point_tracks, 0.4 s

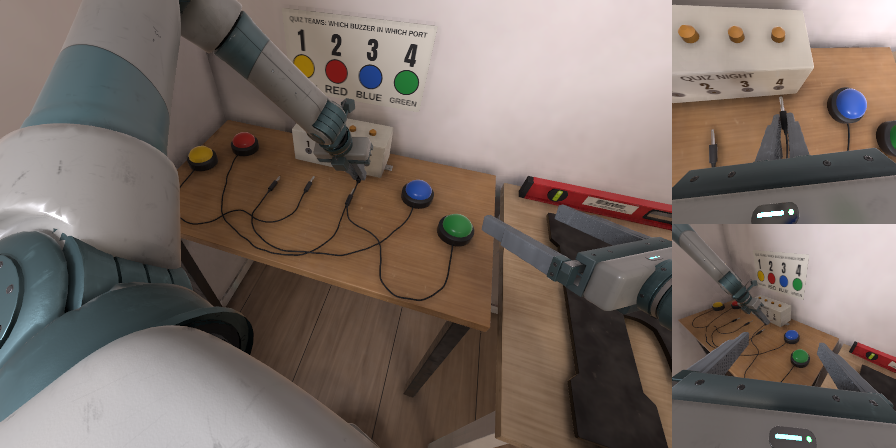R 290 -6 474, -29 -42 86, 96 -12 26, 128. L 63 -136 871, 33 26 91, 92 11 -37, 13. Base. Camera 641, 0 -64 -77
0: (613.2, 260.8, 0.370)
1: (488.0, 225.2, 0.454)
2: (567.0, 213.3, 0.493)
10: (344.8, 153.3, 0.762)
11: (363.6, 173.9, 0.865)
12: (352.3, 173.2, 0.877)
base: (0.000, 0.000, 0.000)

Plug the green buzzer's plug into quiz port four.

0: (613.4, 260.7, 0.370)
1: (488.1, 225.2, 0.454)
2: (567.2, 213.3, 0.493)
10: (344.9, 153.3, 0.768)
11: (361.4, 173.5, 0.873)
12: (354.5, 173.1, 0.881)
